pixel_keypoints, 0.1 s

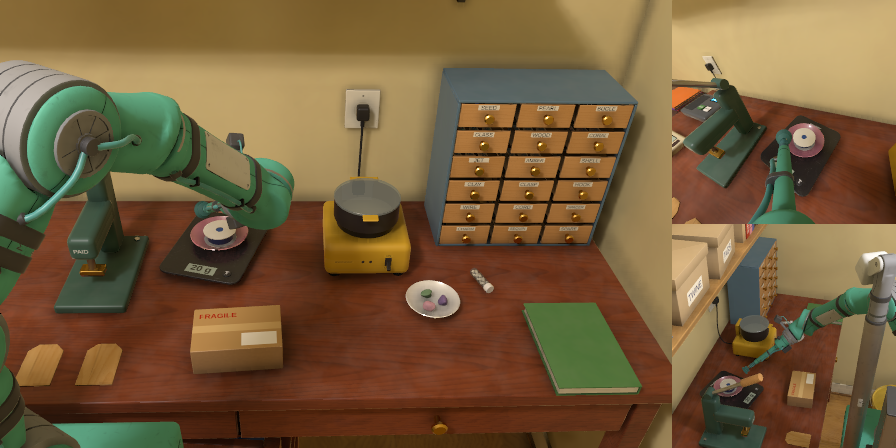R -251 -27 1155, -47 5 88, 84 -30 46, 40. Camera 812, 3 -81 -59

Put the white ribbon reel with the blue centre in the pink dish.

done
